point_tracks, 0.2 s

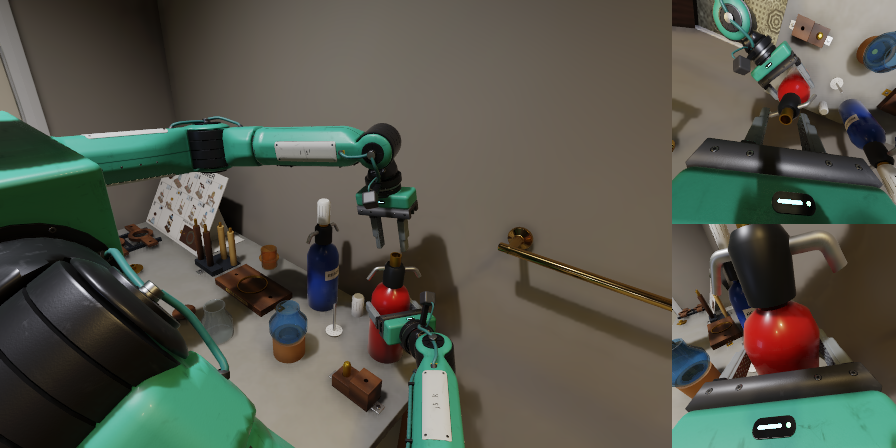R 127 192 877, -28 -28 92, 96 -10 26, 89. L 117 40 766, 18 87 45, -84 -10 53, 43. Base. Camera 700, 3 -90 -44
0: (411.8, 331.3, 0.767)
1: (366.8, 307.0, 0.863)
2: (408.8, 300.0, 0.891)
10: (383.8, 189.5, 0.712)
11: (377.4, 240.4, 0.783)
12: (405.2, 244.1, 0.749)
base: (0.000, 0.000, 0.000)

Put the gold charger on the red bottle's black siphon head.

0: (411.7, 330.9, 0.767)
1: (370.1, 306.1, 0.865)
2: (405.5, 300.3, 0.889)
10: (362.6, 209.0, 0.703)
11: (367.0, 261.4, 0.762)
12: (390.7, 256.9, 0.749)
